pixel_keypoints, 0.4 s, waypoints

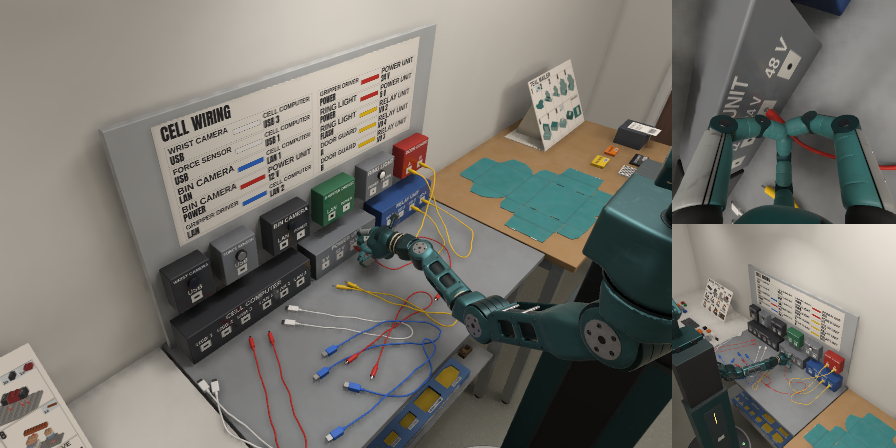R 79 83 1433, -49 27 83, 50 86 2, 1, tips 0 -5 133, 9 5 137, -9 5 137. Base. Camera 976, 1 -79 -61

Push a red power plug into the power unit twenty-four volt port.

R545521504521534504523539504t500509494i483490484m517490484 B500500500
